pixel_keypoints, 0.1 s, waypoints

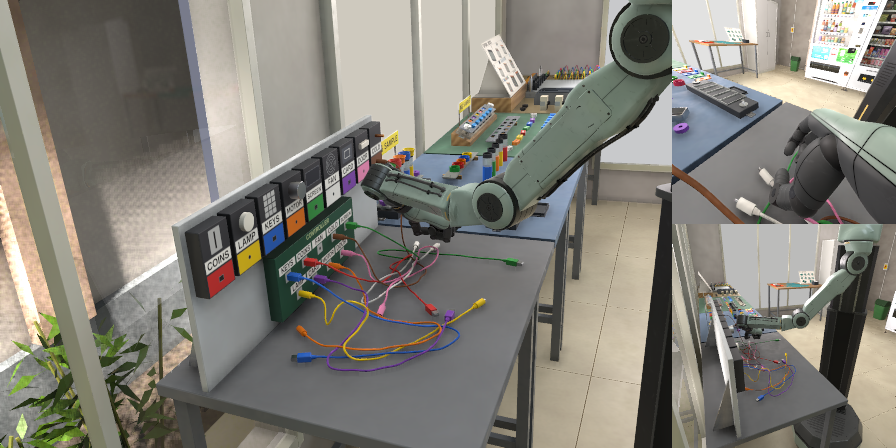R 260 27 1639, 16 62 77, 98 -1 -19, 13, tips 22 34 129, 23 79 130, 8 53 90, -13 48 79. Base. Camera 1550, -8 -93 -36

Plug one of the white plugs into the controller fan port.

R597480504591523505607523504t500500500i500500500m500500500r500500500 B500500500
